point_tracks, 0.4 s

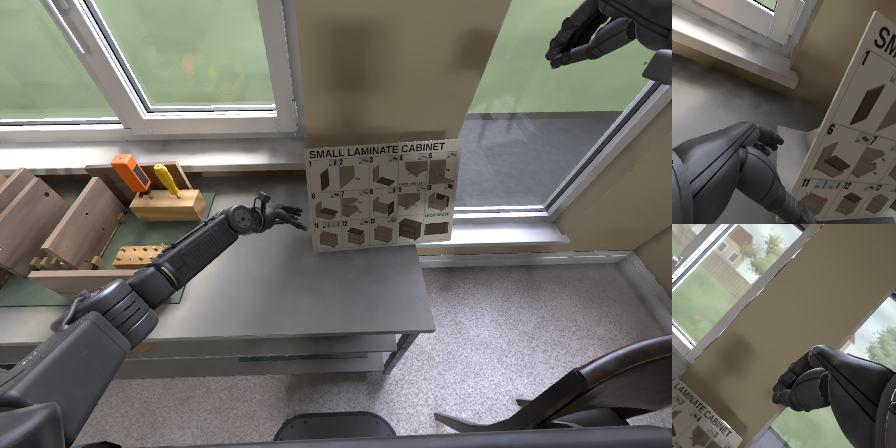R 265 -198 336, -12 6 99, -17 -98 4, 0, tips 12 37 105, 17 45 105, 3 41 105, -11 42 102, -24 44 92. L -97 -13 793, 88 27 40, 25 46 -85, 81, tips 12 10 103, 18 -89 104, 3 -90 105, -11 -88 103, -23 -84 88. Base. Head -2 52. Camera 1463, 0 -61 -79
0: (699.9, -46.0, 0.217)
1: (560.7, 63.7, 0.336)
2: (557.2, 47.4, 0.337)
3: (0.012, 0.037, 0.105)
4: (0.017, 0.045, 0.105)
5: (0.003, 0.041, 0.105)
6: (-0.011, 0.042, 0.102)
7: (-0.024, 0.044, 0.092)
10: (257.7, 205.7, 0.745)
11: (302.8, 226.9, 0.750)
12: (297.6, 210.6, 0.836)
13: (0.012, 0.010, 0.103)
14: (0.018, -0.089, 0.104)
15: (0.003, -0.090, 0.105)
16: (-0.011, -0.088, 0.103)
17: (-0.023, -0.084, 0.088)
base: (0.000, 0.000, 0.000)
head: (-0.035, 0.907)

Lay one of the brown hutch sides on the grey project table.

3: (0.011, 0.041, 0.103)
4: (0.017, 0.043, 0.104)
6: (-0.011, 0.043, 0.102)
7: (-0.023, 0.045, 0.092)
10: (255.1, 196.1, 0.720)
11: (300.8, 219.3, 0.727)
12: (296.8, 203.2, 0.808)
13: (0.013, 0.001, 0.104)
14: (0.018, -0.085, 0.105)
15: (0.003, -0.084, 0.105)
16: (-0.011, -0.085, 0.102)
17: (-0.023, -0.085, 0.088)
head: (-0.037, 0.907)
